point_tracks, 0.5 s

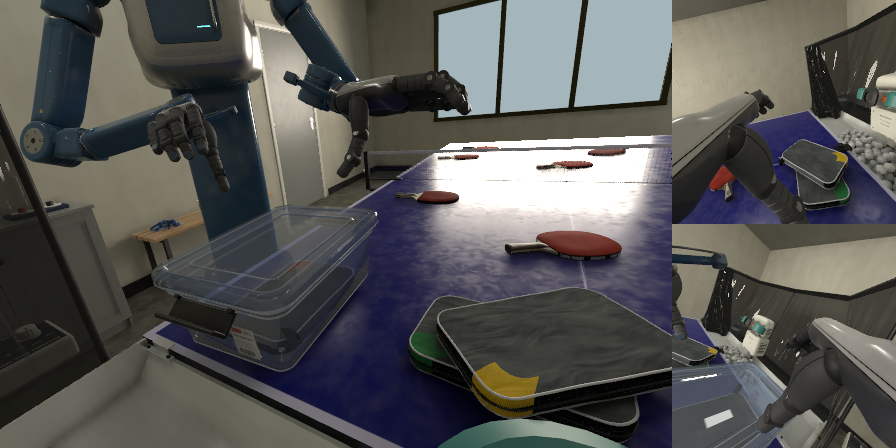R -250 -112 645, 44 86 -24, 4 -29 -96, 136, tips 21 -16 175, 30 147 178, 6 149 178, -18 150 173, -40 147 146. L 113 -130 570, 27 92 -29, -78 39 50, 136, tips 21 53 149, 30 -184 147, 5 -186 148, -18 -186 143, -45 -180 115. Camera 391, -10 -94 -34
0: (190.3, 120.0, 0.674)
1: (221.9, 182.9, 0.719)
2: (195.7, 146.7, 0.570)
3: (0.021, -0.016, 0.175)
4: (0.030, 0.147, 0.178)
5: (0.006, 0.149, 0.178)
6: (-0.018, 0.150, 0.173)
7: (-0.040, 0.147, 0.146)
10: (377.7, 95.4, 0.606)
11: (362.6, 170.2, 0.609)
12: (440.0, 125.7, 0.531)
13: (0.021, 0.053, 0.149)
14: (0.030, -0.184, 0.147)
15: (0.005, -0.186, 0.148)
16: (-0.018, -0.186, 0.143)
17: (-0.045, -0.180, 0.115)

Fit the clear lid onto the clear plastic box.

done
